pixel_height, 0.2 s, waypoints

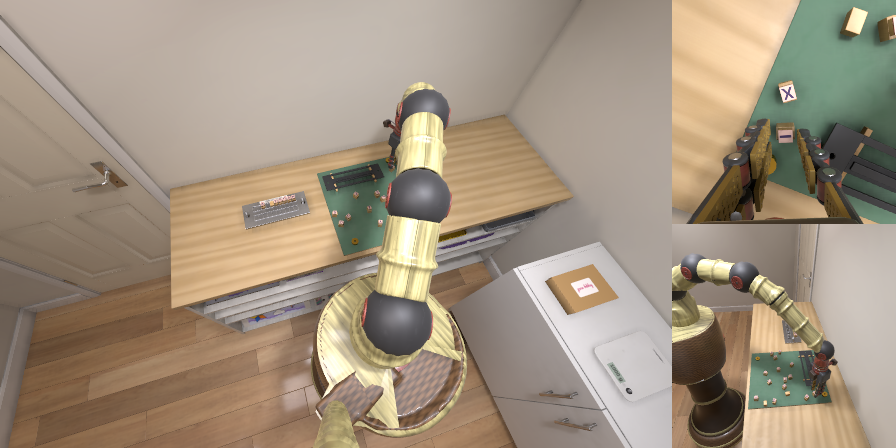R 257 956 832, 0 100 -1, -73 -1 -69, 28. Base. Camera 1016, 0 88 48, 100 0 0

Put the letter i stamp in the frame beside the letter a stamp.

R393162058 B500500500
